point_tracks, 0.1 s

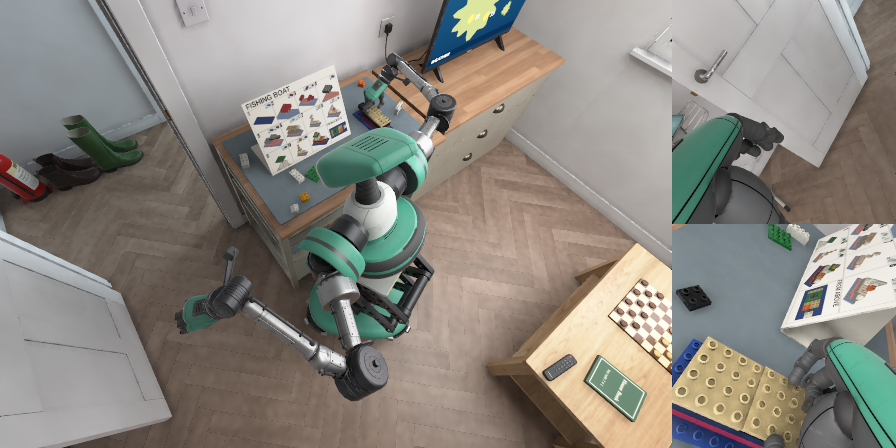R 173 -528 1400, -1 49 87, -83 49 -28, 33, tips 15 14 111, 16 79 110, 6 45 64, -10 43 57, -22 41 51. L -315 225 758, -5 47 88, 99 -6 9, 96, tips 15 12 123, 21 -106 124, 4 -106 125, -13 -107 122, -28 -104 102. Base. Camera 1054, 4 -46 -88
0: (375.1, 87.4, 1.296)
1: (376.4, 107.9, 1.408)
2: (367.5, 112.2, 1.393)
3: (0.015, 0.014, 0.111)
4: (0.016, 0.079, 0.110)
5: (0.006, 0.045, 0.064)
6: (-0.010, 0.043, 0.057)
7: (-0.022, 0.041, 0.051)
10: (193.0, 300.6, 0.652)
11: (234.0, 310.0, 0.763)
12: (186.8, 314.0, 0.753)
13: (0.015, 0.012, 0.123)
14: (0.021, -0.106, 0.124)
15: (0.004, -0.106, 0.125)
16: (-0.013, -0.107, 0.122)
17: (-0.028, -0.104, 0.102)
base: (0.000, 0.000, 0.000)

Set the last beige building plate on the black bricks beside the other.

0: (375.9, 88.1, 1.298)
1: (374.9, 109.1, 1.409)
2: (368.7, 112.0, 1.397)
3: (0.017, 0.029, 0.108)
4: (0.018, 0.065, 0.106)
7: (-0.021, 0.041, 0.052)
10: (193.1, 300.6, 0.652)
11: (234.1, 310.0, 0.763)
12: (186.9, 314.0, 0.753)
